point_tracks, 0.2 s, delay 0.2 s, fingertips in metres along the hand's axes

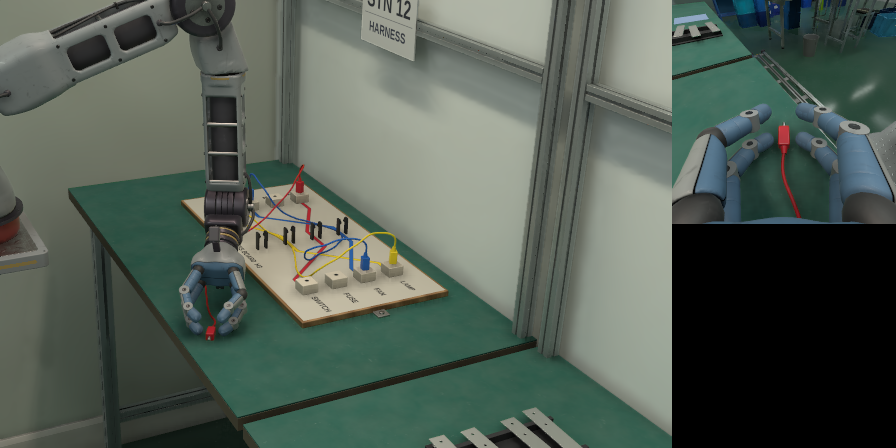R -208 161 1615, -4 77 -64, -100 -4 1, 25, tips 18 -20 147, 18 20 147, -18 21 147, -18 -20 147. Base. Camera 817, 4 -92 -39
0: (217.9, 262.6, 1.692)
1: (223.0, 320.5, 1.615)
2: (196.0, 319.4, 1.615)
3 thumb: (0.018, -0.020, 0.147)
4 index: (0.018, 0.020, 0.147)
5 middle: (-0.018, 0.021, 0.147)
6 ring: (-0.018, -0.020, 0.147)
base: (0.000, 0.000, 0.000)

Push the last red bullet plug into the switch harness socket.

0: (218.0, 262.9, 1.693)
1: (220.5, 320.7, 1.615)
2: (198.9, 319.8, 1.616)
3 thumb: (0.018, -0.015, 0.147)
4 index: (0.018, 0.015, 0.147)
5 middle: (-0.018, 0.016, 0.147)
6 ring: (-0.018, -0.015, 0.147)
